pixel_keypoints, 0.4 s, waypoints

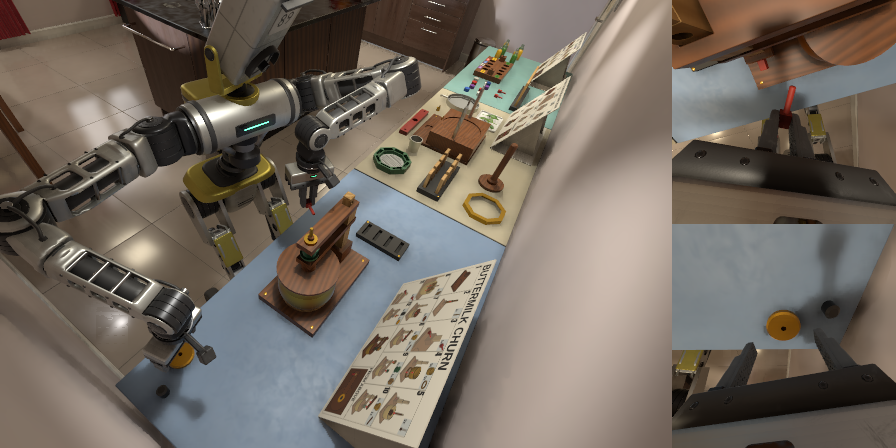R -343 267 699, -31 58 75, -32 68 -66, 80. L -76 -61 859, -12 66 74, -90 25 -37, 15. Base. Camera 1581, 12 -66 -74

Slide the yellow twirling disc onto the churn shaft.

R338654500 L487383455481445460486439459 B500500500
